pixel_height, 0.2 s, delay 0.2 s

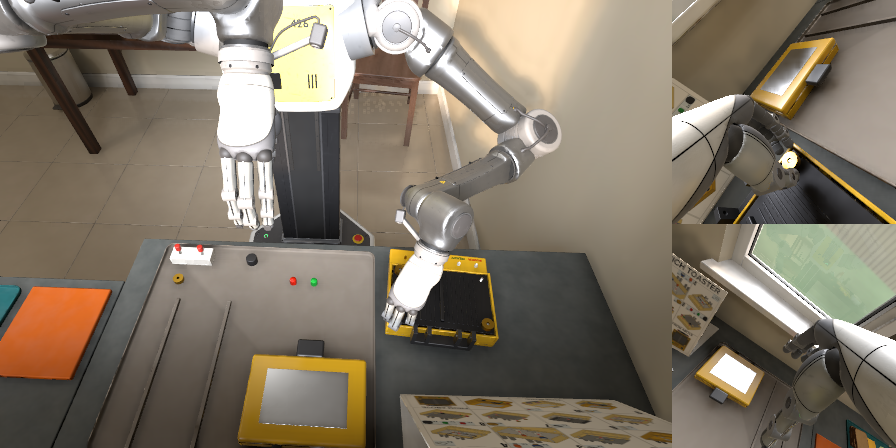R -95 393 393, 0 100 0, -4 0 -100, 104, tips 9 -10 133, 25 112 135, 7 113 135, -11 113 131. L 129 761 395, 0 100 1, 53 -1 85, 28, tips 15 -29 135, 25 -73 136, 7 -72 135, -11 -43 71. Base. Camera 836, 0 77 64, 100 0 0

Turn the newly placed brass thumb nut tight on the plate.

R266186443 L397312066499453500487t501493500i500508500m500505500r500500500 B500500500
